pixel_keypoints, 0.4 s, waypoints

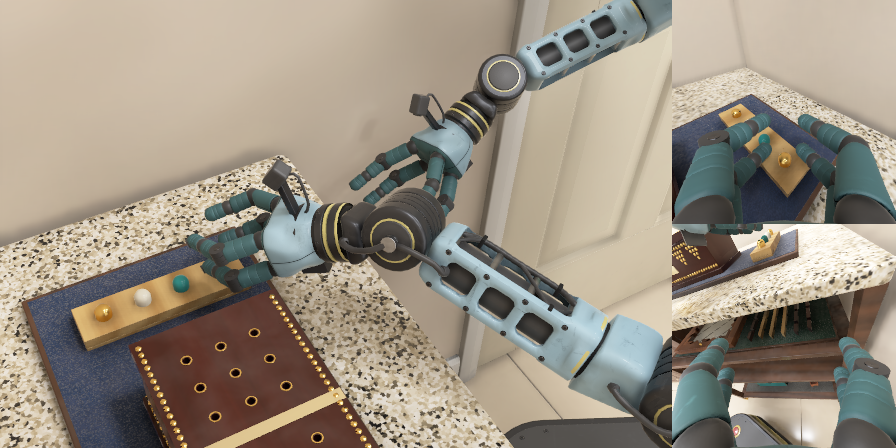R 75 -24 1141, -66 74 -12, -53 -34 78, 112, tips 19 -66 131, 19 66 131, -19 66 131, -19 -66 131. L -131 17 934, -89 6 45, 30 -66 69, 27, tips 19 22 131, 19 -22 131, -19 -22 131, -19 22 131. Base. Camera 1545, 1 -72 -69

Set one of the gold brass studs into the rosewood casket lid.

R614372500 L475545528389529528371577526i500500500m500500500r500500500 B500500500
